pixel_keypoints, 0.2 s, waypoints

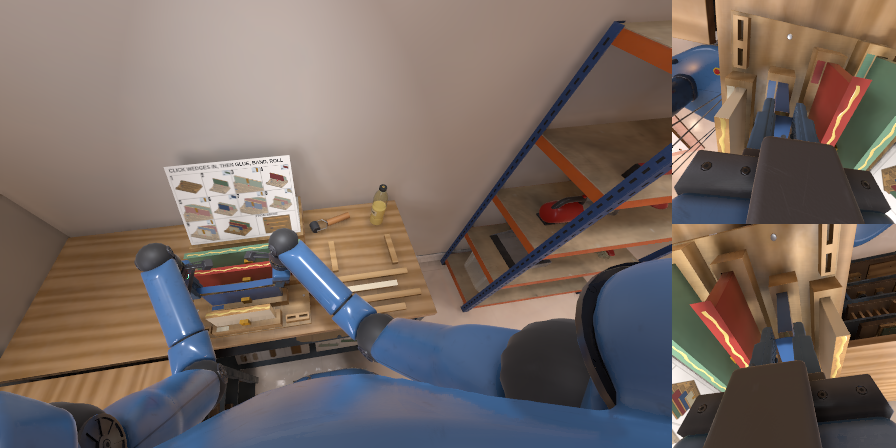R -185 182 817, -22 60 77, 15 80 -58, 23. L -446 215 796, 0 59 81, -15 -80 58, 23. Base. Camera 933, 0 -58 -81

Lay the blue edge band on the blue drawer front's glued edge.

R446559517444577511444591519 L344578519363594513362609520 B500500500
